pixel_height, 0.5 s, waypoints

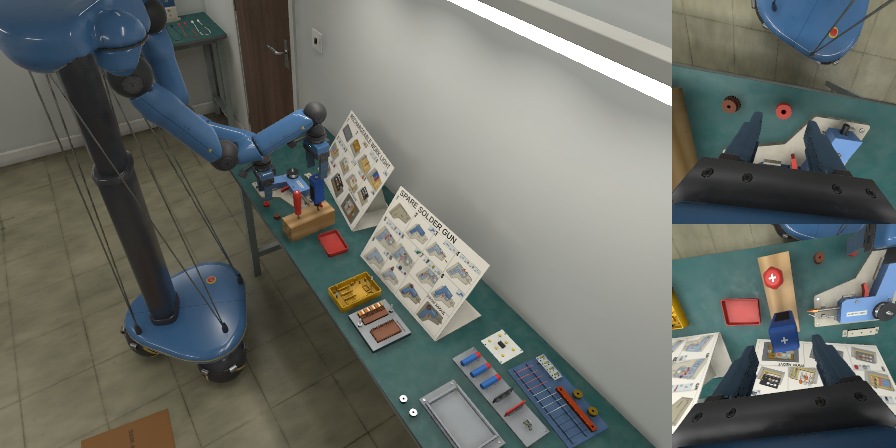R -57 1029 1393, 1 100 0, -55 1 83, 71. L -266 1219 1494, -1 100 0, -49 0 87, 56. Base. Camera 1289, 1 68 73, 100 -1 0

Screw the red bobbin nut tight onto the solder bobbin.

R316168259 L264192067500501499488 B500500500
